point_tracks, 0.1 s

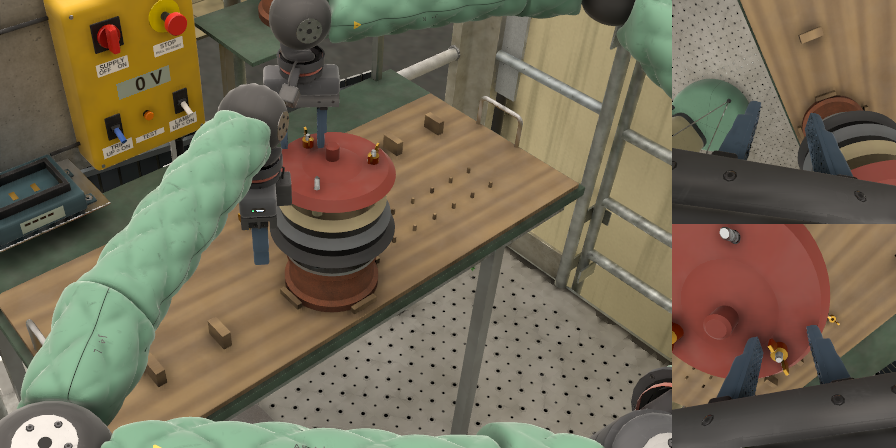R -53 -134 1296, -1 75 66, -100 3 -5, 46. L -106 26 1164, -1 75 66, -10 -66 75, 46. Base. Camera 1043, 1 -75 -66
0: (300.3, 71.4, 1.216)
1: (322.4, 137.4, 1.298)
2: (280.6, 138.4, 1.294)
10: (255.6, 174.2, 1.085)
11: (259.3, 226.1, 1.189)
12: (260.6, 257.7, 1.139)
base: (0.000, 0.000, 0.000)

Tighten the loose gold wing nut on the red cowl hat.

0: (306.8, 68.1, 1.232)
1: (328.2, 133.7, 1.313)
2: (286.9, 134.6, 1.310)
10: (256.9, 173.4, 1.085)
11: (260.4, 225.3, 1.189)
12: (261.7, 256.9, 1.140)
base: (0.000, 0.000, 0.001)
